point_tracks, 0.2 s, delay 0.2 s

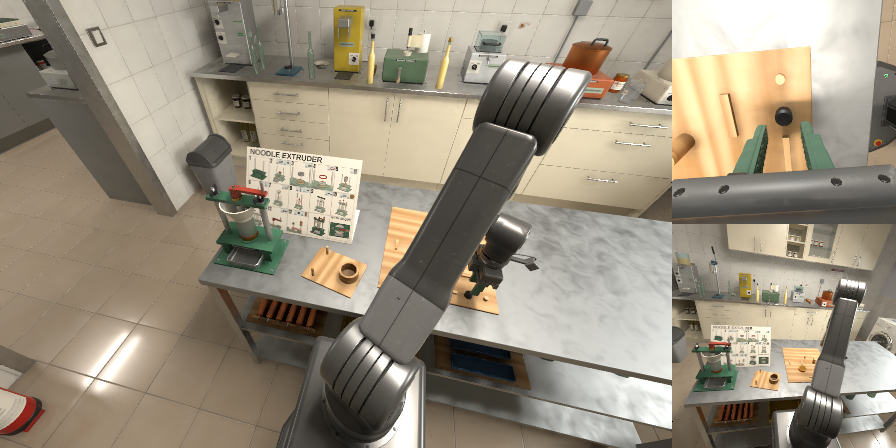R 407 180 800, 0 71 71, -26 68 -68, 35. Base. Head 13 45. Camera 762, 0 -71 -71
0: (490.3, 259.3, 0.715)
1: (473.0, 276.6, 0.819)
2: (474.7, 292.5, 0.781)
base: (0.000, 0.000, 0.000)
head: (0.232, 0.785)

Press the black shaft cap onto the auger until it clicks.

0: (487.6, 263.0, 0.726)
1: (470.9, 279.6, 0.830)
2: (472.5, 295.4, 0.792)
